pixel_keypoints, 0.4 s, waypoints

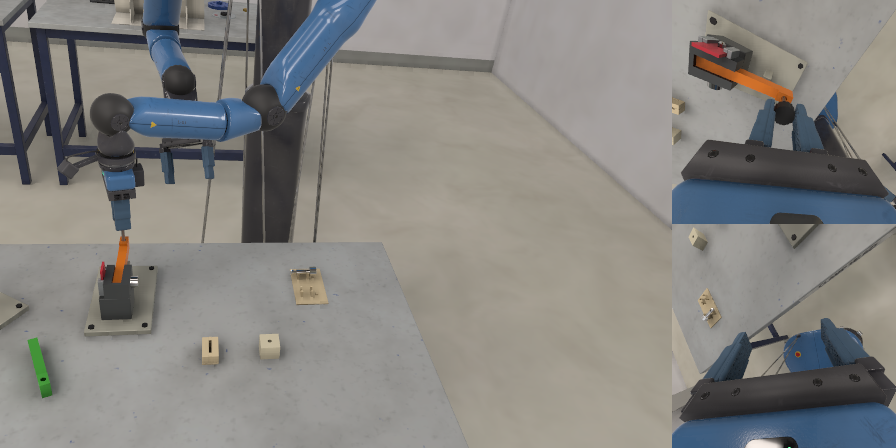R -343 -111 1359, 10 99 1, -96 10 28, 94. L -427 -10 1156, -13 83 55, -42 -54 72, 27. Base. Camera 827, 13 -83 -54

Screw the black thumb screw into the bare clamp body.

R348352500 L282419506285490502288505508 B500500500
